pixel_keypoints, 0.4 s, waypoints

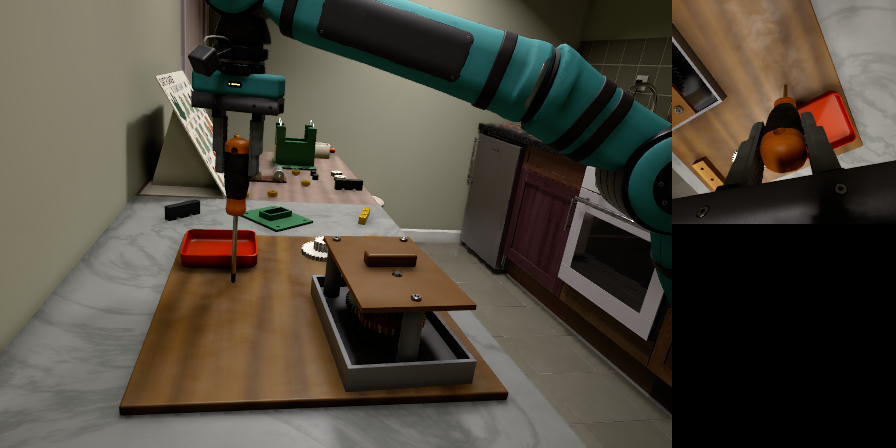R -134 -80 643, -9 94 32, -99 -11 4, 34. Camera 334, 9 -94 -32

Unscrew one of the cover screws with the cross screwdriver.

R411243486425387488393382488
